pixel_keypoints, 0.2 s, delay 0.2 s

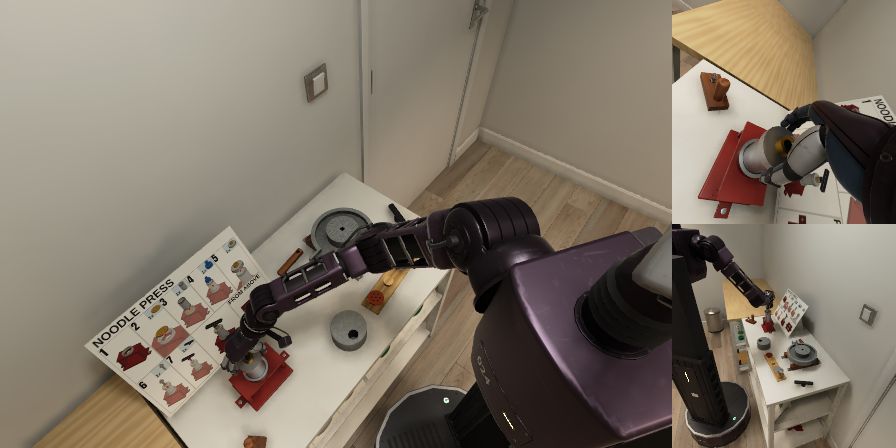R -206 321 941, 7 58 81, -84 48 -27, 65, tips 12 0 104, 20 78 105, 5 78 105, -8 34 54, -18 33 50. Base. Camera 1097, -7 -59 -80

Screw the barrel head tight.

R398672502416677511406722491t500507500i500495500m500493500r500500502l500500500
